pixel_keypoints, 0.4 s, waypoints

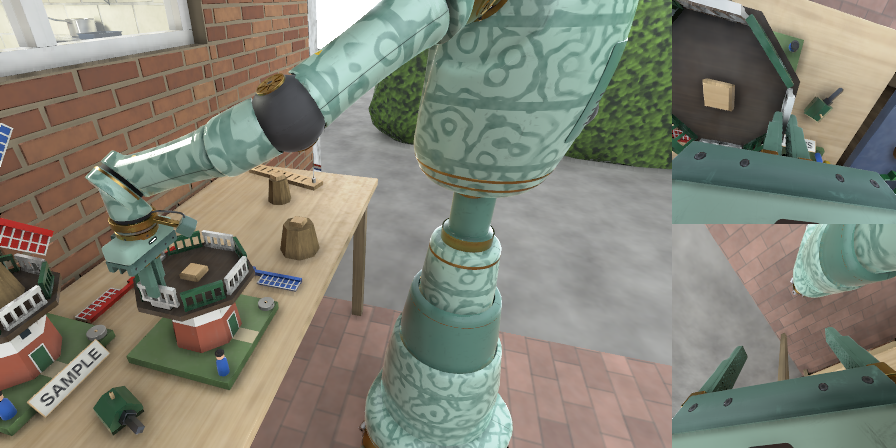R 392 -212 1212, 2 86 51, -54 43 -72, 110. L -321 114 678, 0 85 52, -27 50 -82, 7. Base. Camera 1402, -1 -86 -51

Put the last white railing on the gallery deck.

R628344499627391499614409499 L305517508319606512326594503 B500500501
